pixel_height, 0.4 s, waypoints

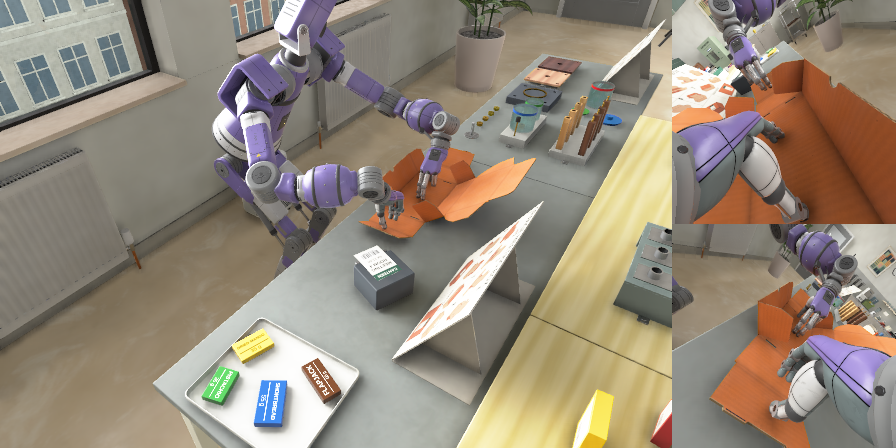R 131 879 1114, 8 99 -5, 57 0 82, 37, tips 15 21 124, 24 73 126, 6 73 125, -10 40 66. L 281 909 1331, 0 100 -2, 46 2 89, 96, tips 16 9 122, 23 -106 124, 6 -107 125, -10 -40 66. Base. Camera 925, -2 62 78, 100 3 0

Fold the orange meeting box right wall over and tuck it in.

R386228018500500500501t500499500i500500500m500501500r500500500 L426188008502498501500t500499500i500500500m499501501r500500500 B500500500
